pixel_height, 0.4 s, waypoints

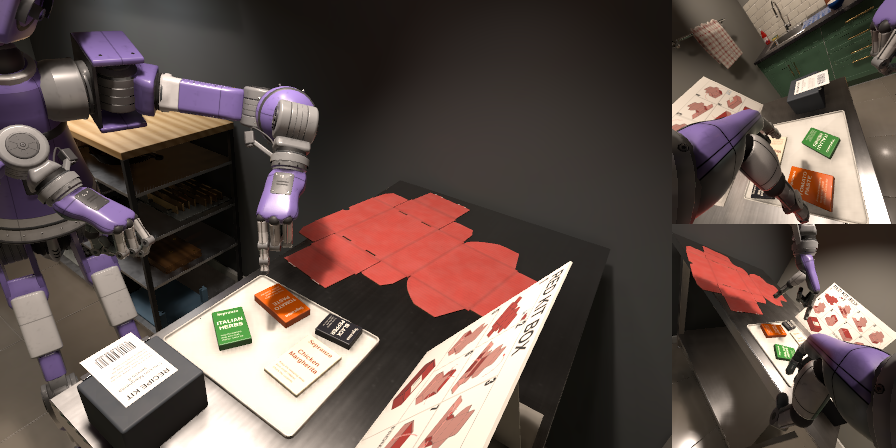R -340 446 614, 8 100 -1, 98 -8 -15, 18, tips 16 23 105, 17 69 106, 6 44 73, -10 40 65. L -86 422 629, -1 100 0, 11 0 99, 72, tips 15 12 123, 15 -106 124, 6 -43 74, -10 -40 66. Base. Camera 558, 3 50 86, 100 -5 0

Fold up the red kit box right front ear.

R124258112500500500504t501498501i500504501m500500502r500501501 L272248136500500500499t500500500i500500500m500500501r500500499 B502504504
